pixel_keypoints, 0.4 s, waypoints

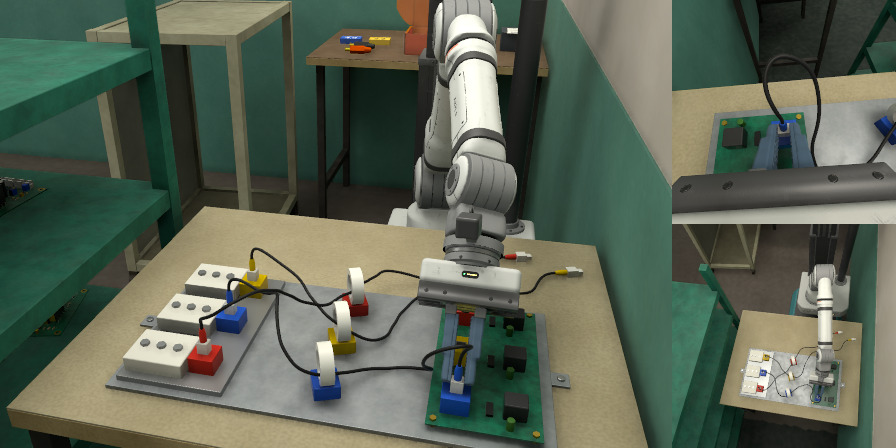R 136 165 704, -18 94 -29, -97 -12 21, 13. Base. Camera 519, 0 -89 -45

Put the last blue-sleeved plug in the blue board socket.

R633565499641725498602715501 B500500500
